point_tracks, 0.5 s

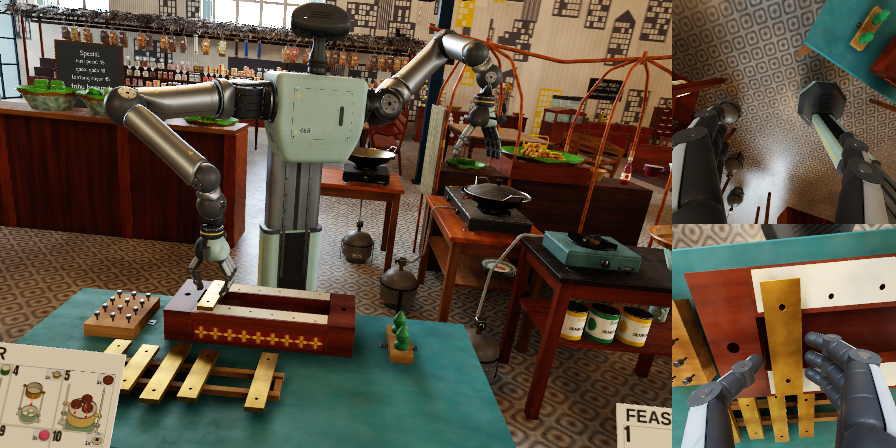R -340 170 1301, -8 95 31, 100 9 -1, 47, tips 0 -33 144, 23 32 147, 0 32 147, -23 32 146. L 448 -229 1522, -9 95 31, -92 4 -39, 126, tips 0 76 145, 23 -74 147, 0 -74 147, -23 -74 147. Base. Camera 1517, 9 -95 -31
0: (211.0, 244.2, 1.263)
1: (199.0, 283.8, 1.301)
2: (223.3, 286.0, 1.300)
3: (0.000, -0.033, 0.144)
4: (0.023, 0.032, 0.147)
5: (0.000, 0.032, 0.147)
6: (-0.023, 0.032, 0.146)
10: (481.3, 113.8, 1.485)
11: (455.6, 151.3, 1.494)
12: (492.4, 152.2, 1.550)
13: (0.000, 0.076, 0.145)
14: (0.023, -0.074, 0.147)
15: (0.000, -0.074, 0.147)
16: (-0.023, -0.074, 0.147)
base: (0.000, 0.000, 0.000)

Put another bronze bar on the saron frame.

0: (180.7, 254.3, 1.164)
1: (168.3, 297.0, 1.201)
2: (195.3, 299.5, 1.200)
3: (0.000, -0.034, 0.144)
10: (481.1, 113.7, 1.485)
11: (455.5, 151.3, 1.494)
12: (492.3, 152.1, 1.551)
